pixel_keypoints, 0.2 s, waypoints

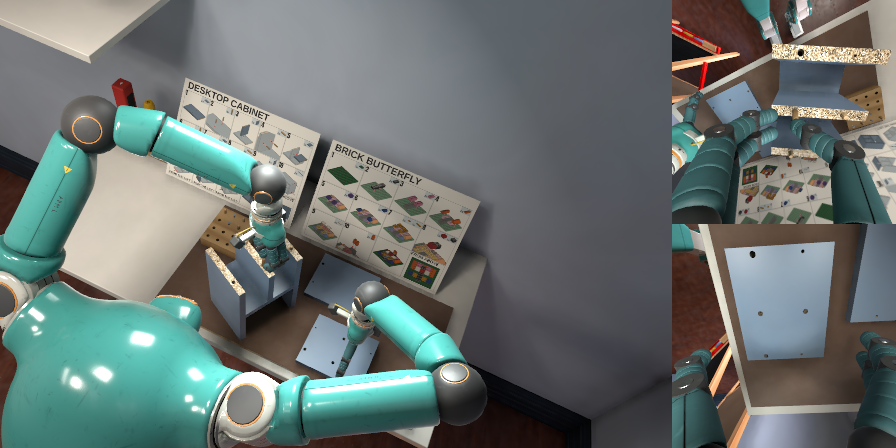R 42 287 1272, -13 58 81, 40 -71 58, 126, tips 0 -87 138, 12 86 139, -12 86 139. L -148 72 1143, -10 61 79, -63 -65 43, 13, tips 0 15 145, 12 -15 147, -12 -14 147. Base. Camera 1284, 13 -58 -80

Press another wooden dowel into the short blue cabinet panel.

R525645500t500500500i500499500m500500500 L430498502427544501434556503t500500500i500500500m500500500 B500500500
